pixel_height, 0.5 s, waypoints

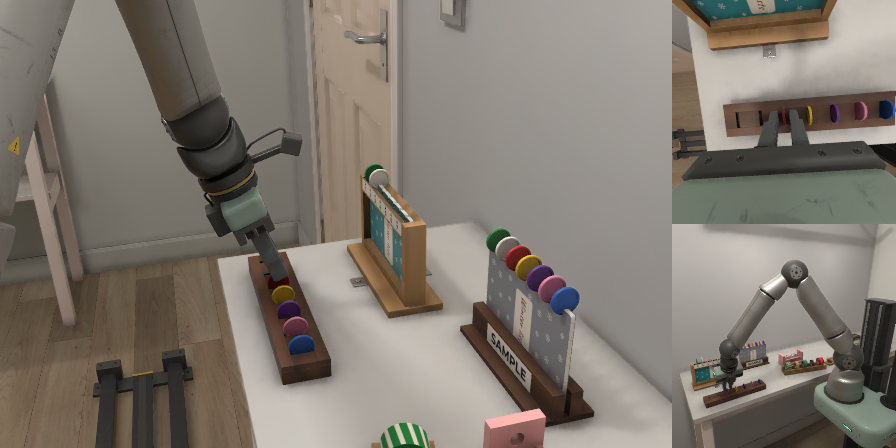R -94 417 798, 34 94 8, 25 0 -97, 16. Base. Camera 473, -2 41 91, 100 4 0

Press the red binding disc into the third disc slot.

R276273044
